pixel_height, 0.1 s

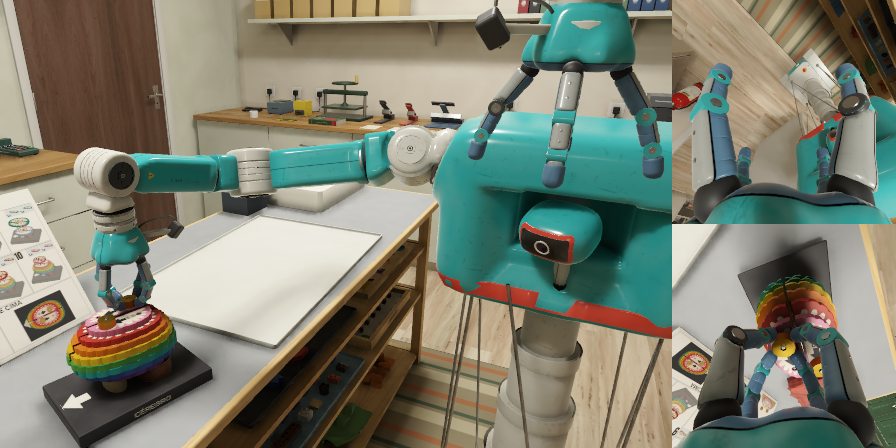R -339 391 700, 0 100 1, -28 1 -96, 25, tips 0 -20 122, 19 0 122, 0 19 121, -20 0 121. L 203 92 431, 0 100 0, -89 0 45, 126, tips 0 73 123, 73 0 123, 0 -73 123, -73 0 123. Base. Camera 550, 0 35 94, 100 -1 0

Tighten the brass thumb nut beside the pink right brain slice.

R128297158500458500501t500499500i502500500m500501500r500500500 L558155457 B500500500
